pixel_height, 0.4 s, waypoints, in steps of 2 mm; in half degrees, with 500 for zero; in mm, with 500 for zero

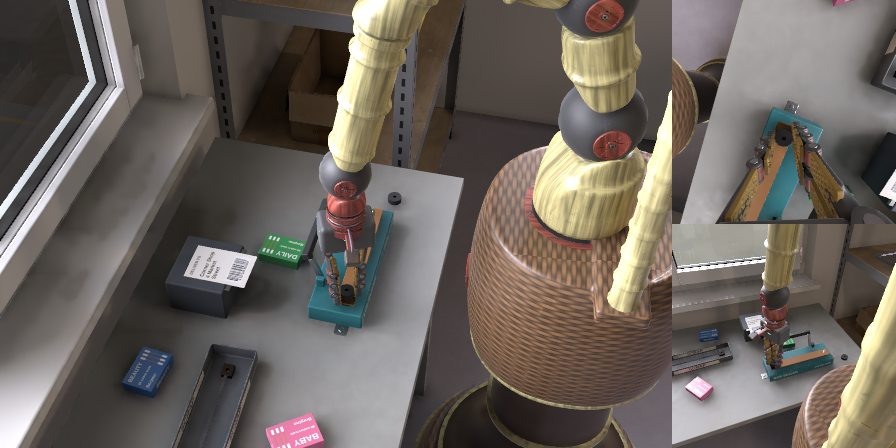R 2 1275 1060, 0 100 -1, -99 0 -16, 25. Camera 2098, -1 72 69, 100 1 0

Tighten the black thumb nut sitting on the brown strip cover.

R346287412501615499495
